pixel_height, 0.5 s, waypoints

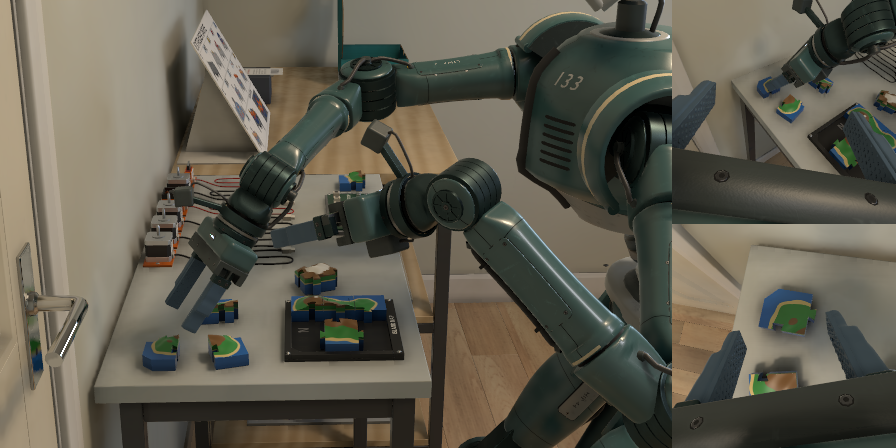R -202 601 1260, -54 81 -24, -41 -1 91, 69. L -19 427 1115, -72 40 57, 65 10 76, 110. Base. Camera 673, 0 35 94, 100 0 0

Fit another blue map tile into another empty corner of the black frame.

R157320062498543511500 L317227246
